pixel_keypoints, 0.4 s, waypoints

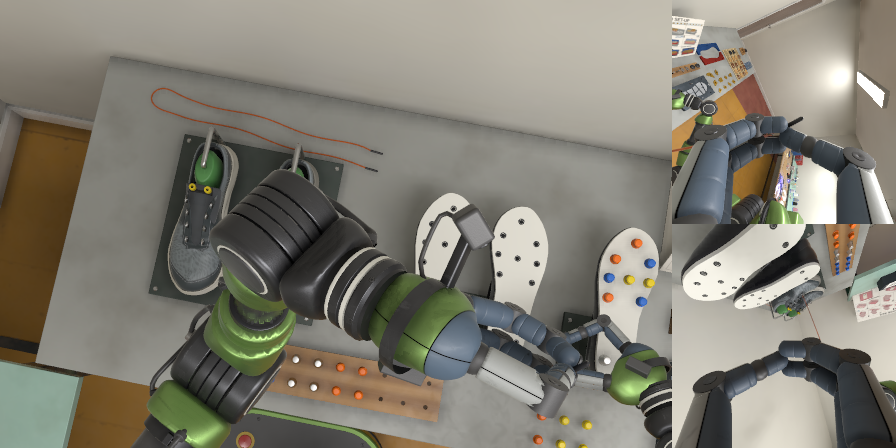R 337 170 1128, -77 -39 51, -57 78 -27, 0, tips 0 -5 129, 12 4 130, -12 4 131. L 166 108 528, 92 36 18, 8 28 -96, 0, tips 0 4 128, 12 -6 131, -12 -4 130. Base. Camera 1452, -1 -13 -99

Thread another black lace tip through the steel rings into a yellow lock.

R800726500t500501499i500500499m500500499 L594642485754742484744720484t500498499i500502498m500502499 B500500500
